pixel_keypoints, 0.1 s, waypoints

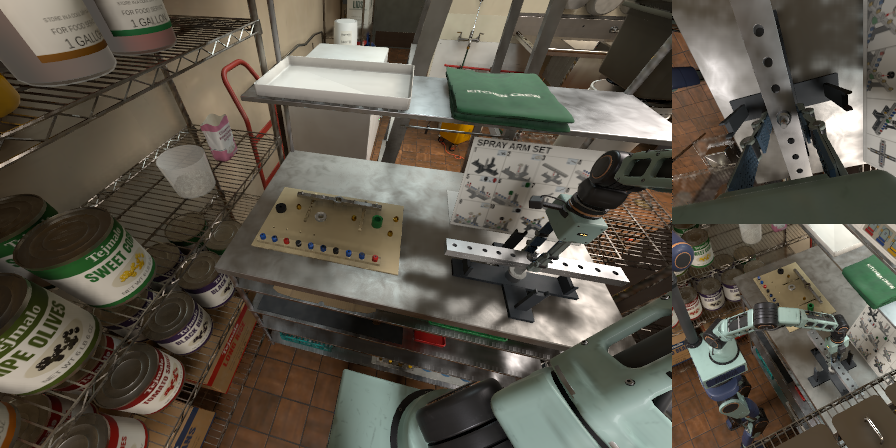R 530 89 667, 0 67 75, 23 -73 65, 44. Base. Camera 679, 0 -66 -75

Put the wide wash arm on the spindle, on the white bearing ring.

R719513528692567530687543519 B500500500
